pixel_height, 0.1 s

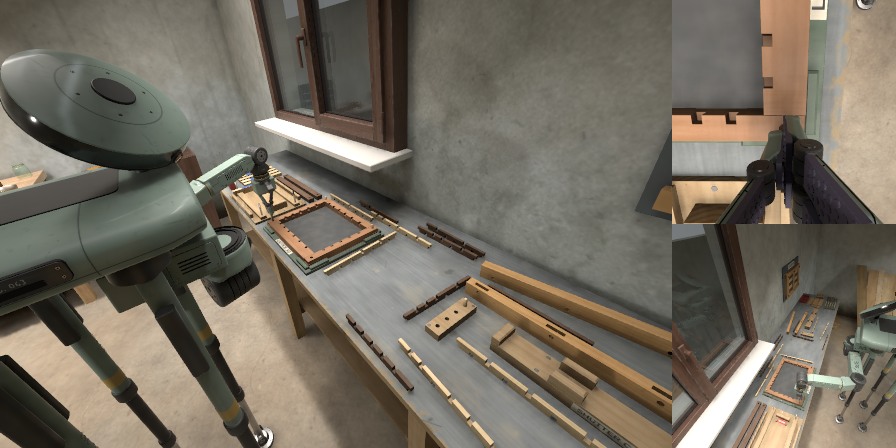R -354 588 1137, 0 100 1, -84 0 -55, 0. Base. Camera 672, -6 52 85, 99 12 0

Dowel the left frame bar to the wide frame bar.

R270212068500500500501 B500500500
